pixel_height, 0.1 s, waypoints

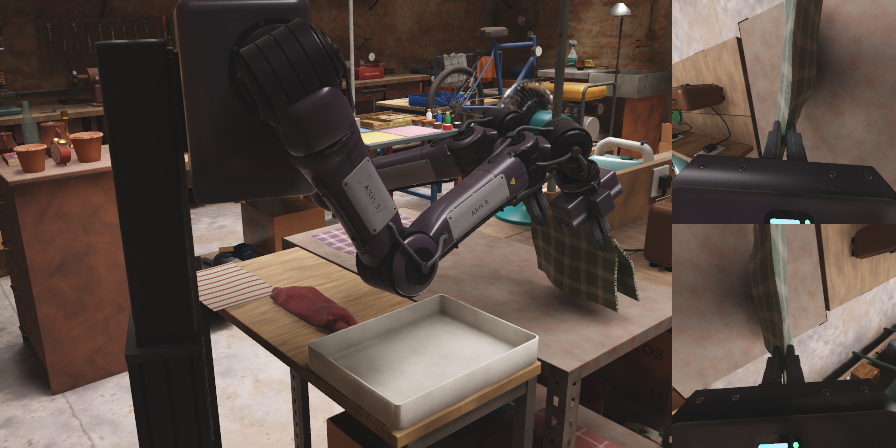R 447 377 1033, 44 88 19, 80 -48 35, 5. L 387 375 1175, 45 88 18, -81 48 -34, 6. Base. Camera 526, -1 30 95, 100 3 0

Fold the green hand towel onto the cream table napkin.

R605220190505518485498 L553196191505516484501 B501500500
